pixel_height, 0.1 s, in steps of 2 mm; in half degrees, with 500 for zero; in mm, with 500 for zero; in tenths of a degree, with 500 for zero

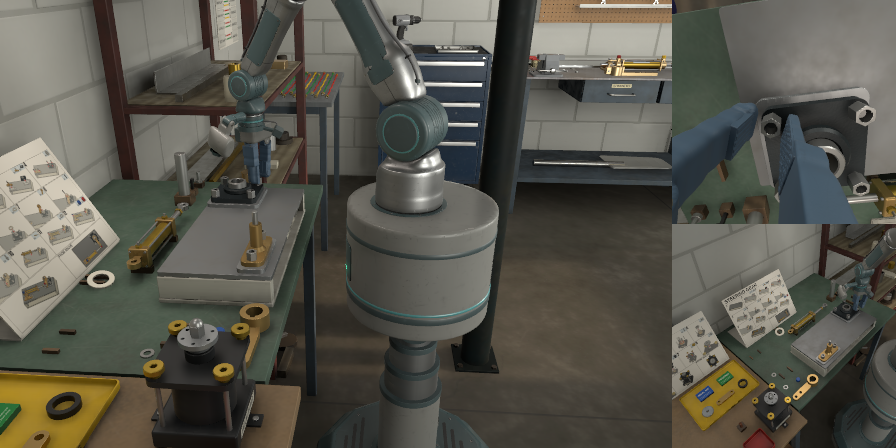R -216 505 1416, 1 100 0, -48 1 -88, 28. Base. Camera 1441, 0 41 91, 100 0 0

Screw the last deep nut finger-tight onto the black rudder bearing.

R257177468499442500500 B500500500
